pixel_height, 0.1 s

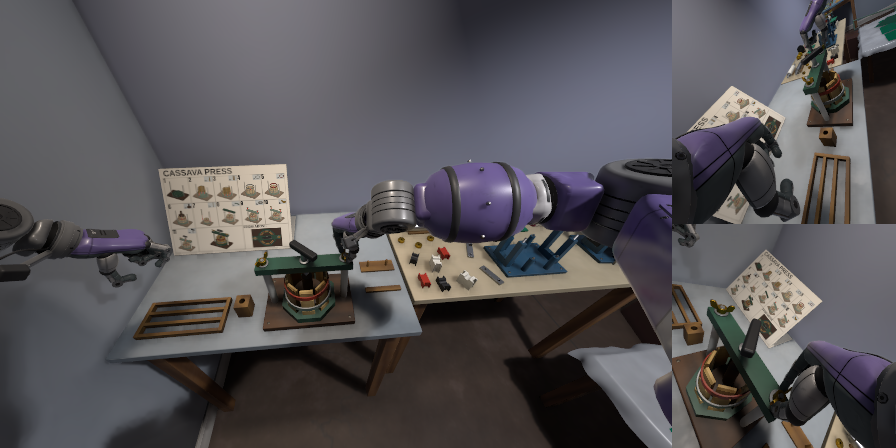R 22 405 366, 0 100 0, -52 0 85, 8, tips 15 30 124, 15 63 125, 6 44 74, -10 40 65. L -414 404 306, 0 100 0, -68 0 -73, 21, tips 17 -22 106, 17 -72 108, 6 -44 74, -10 -40 66. Base. Camera 606, 0 65 76, 100 0 0

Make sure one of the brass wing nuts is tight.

R344252201500526500498t500502500i500499500m500500499r500500499 L147272203i500500500m500500500r500500499 B500500500
